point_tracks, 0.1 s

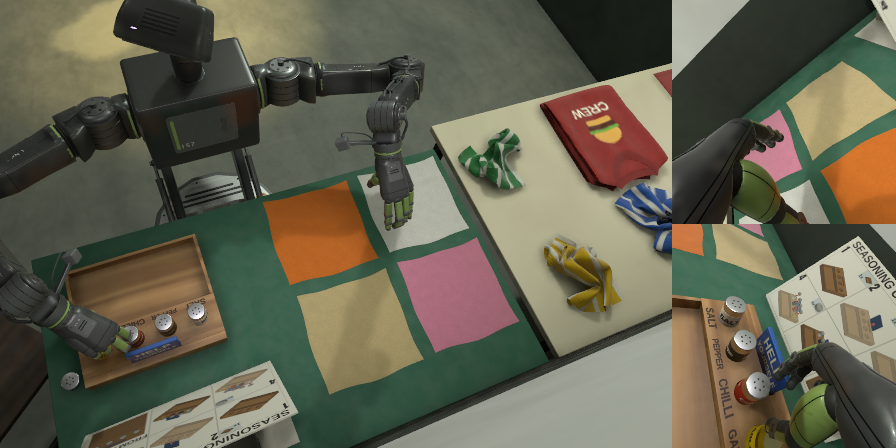R -476 238 1048, -12 43 89, 91 40 -7, 43, tips 14 18 124, 26 77 127, 4 75 127, -10 41 62, -21 40 56. L 105 -46 1168, -11 43 89, -37 -85 37, 96, tips 15 12 123, 21 -106 124, 4 -106 125, -13 -107 122, -28 -104 102. Base. Camera 1216, 11 -44 -89
0: (92.0, 321.2, 0.940)
1: (97.1, 329.5, 1.050)
2: (123.1, 341.7, 1.045)
3: (0.014, 0.018, 0.124)
4: (0.026, 0.077, 0.127)
5: (0.004, 0.075, 0.127)
6: (-0.010, 0.041, 0.062)
7: (-0.021, 0.040, 0.056)
10: (390.4, 177.2, 1.061)
11: (369.8, 183.3, 1.189)
12: (389.8, 224.4, 1.147)
13: (0.015, 0.012, 0.123)
14: (0.021, -0.106, 0.124)
15: (0.004, -0.106, 0.125)
16: (-0.013, -0.107, 0.122)
17: (-0.028, -0.104, 0.102)
base: (0.000, 0.000, 0.000)

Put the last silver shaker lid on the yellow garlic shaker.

0: (78.4, 326.3, 0.931)
1: (84.9, 331.2, 1.043)
2: (111.6, 349.3, 1.033)
3: (0.014, 0.013, 0.124)
4: (0.025, 0.079, 0.126)
5: (0.005, 0.079, 0.126)
6: (-0.010, 0.041, 0.064)
7: (-0.021, 0.040, 0.058)
10: (390.4, 177.1, 1.061)
11: (369.8, 183.2, 1.189)
12: (389.8, 224.4, 1.147)
